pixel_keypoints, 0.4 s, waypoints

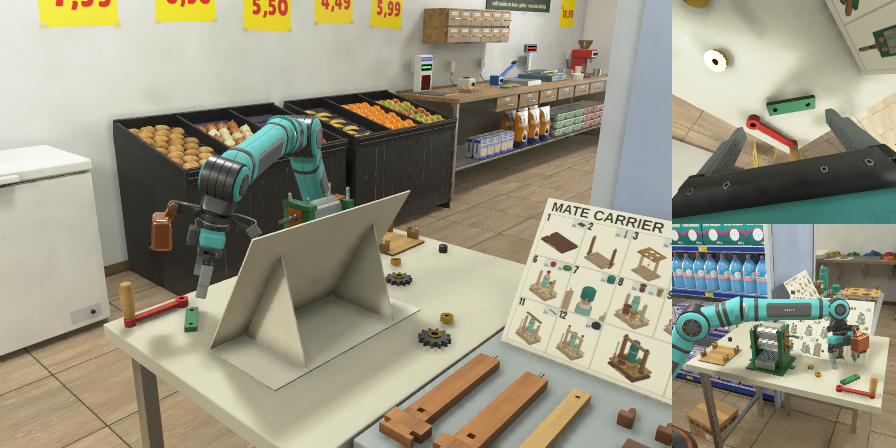R -284 118 1218, -27 93 24, 25 31 -92, 110. Base. Camera 1401, 0 -95 -31

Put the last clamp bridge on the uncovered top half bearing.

R369527494358587496355627494 B500500500
